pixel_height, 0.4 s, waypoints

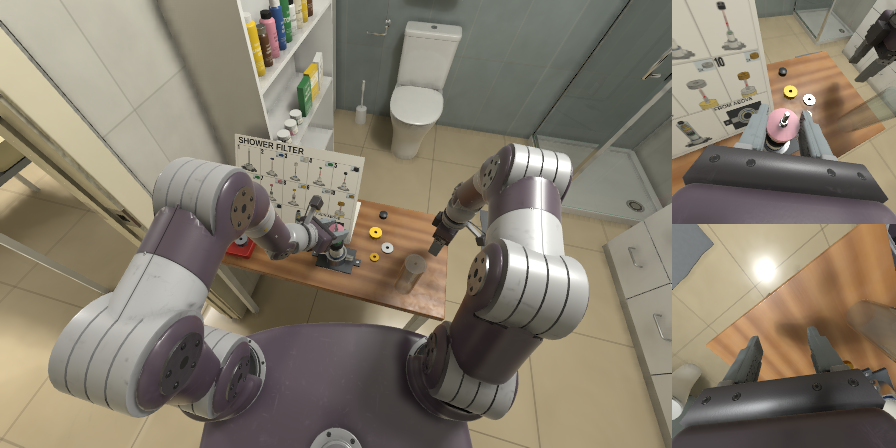R 319 730 419, 0 100 0, -64 0 -77, 64. L 3 643 415, 57 61 54, 68 0 -73, 43. Base. Head 0 56. Camera 821, 0 83 56, 100 0 0

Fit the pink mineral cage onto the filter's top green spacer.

R439242091 L336233152500500500490 E500500
